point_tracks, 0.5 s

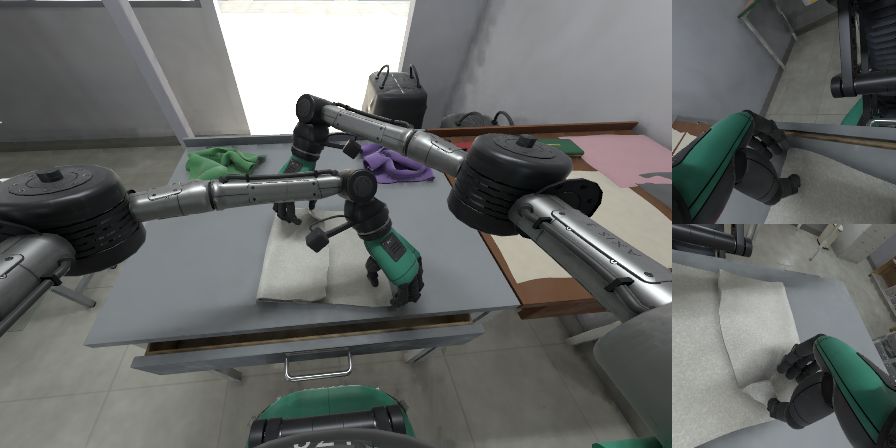R -76 -29 566, 9 55 83, -66 66 -36, 35, tips 15 22 124, 21 72 126, 4 72 126, -13 72 121, -27 74 109. L 96 129 463, 1 65 76, -73 -52 46, 35, tips 15 -22 124, 21 -72 126, 4 -72 125, -12 -72 121, -28 -74 110. Base. Head -5 42. Camera 1264, 1 -63 -78
0: (290.8, 175.1, 0.466)
1: (311.0, 203.8, 0.576)
2: (294.8, 218.5, 0.556)
3: (0.015, 0.022, 0.124)
4: (0.021, 0.072, 0.126)
5: (0.004, 0.072, 0.126)
6: (-0.013, 0.072, 0.121)
7: (-0.027, 0.074, 0.109)
10: (395.5, 255.4, 0.371)
11: (373.2, 280.2, 0.475)
12: (396.3, 298.3, 0.450)
13: (0.015, -0.022, 0.124)
14: (0.021, -0.072, 0.126)
15: (0.004, -0.072, 0.125)
16: (-0.012, -0.072, 0.121)
17: (-0.028, -0.074, 0.110)
base: (0.000, 0.000, 0.000)
head: (-0.087, 0.734)

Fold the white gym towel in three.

0: (299.9, 173.9, 0.484)
1: (318.5, 201.2, 0.594)
2: (303.0, 215.7, 0.575)
4: (0.021, 0.072, 0.125)
10: (395.8, 255.4, 0.371)
11: (373.4, 280.2, 0.475)
12: (396.6, 298.4, 0.450)
17: (-0.028, -0.075, 0.110)
head: (-0.088, 0.736)
